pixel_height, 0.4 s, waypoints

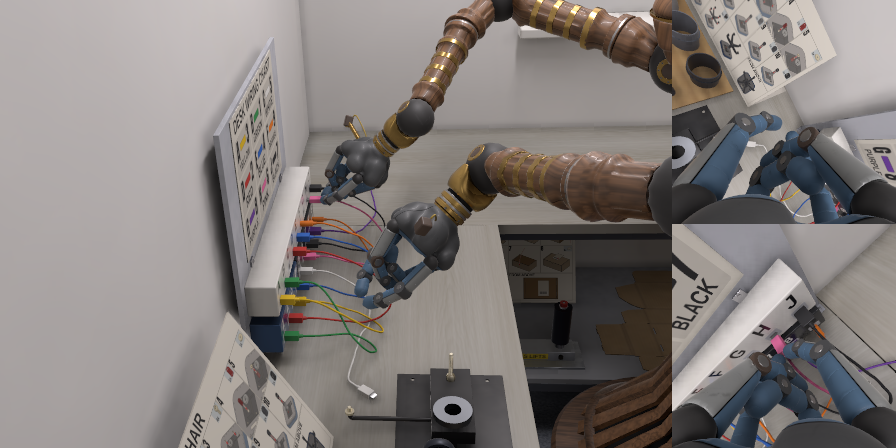R -70 817 1595, -73 68 9, 68 74 -4, 0, tips 0 27 137, 11 1 177, 0 -26 94, -11 1 176. L 12 717 1044, -73 63 -26, -59 -77 -22, 0, tips 0 -27 137, 17 0 179, 0 26 93, -17 0 179. Base. Camera 962, -3 49 87, 100 6 0

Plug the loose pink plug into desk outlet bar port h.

R319193149500500500500t500508484i481498487m500501516r518497488 L367292244t500493485i501500499m500498516r500500500 B500500500
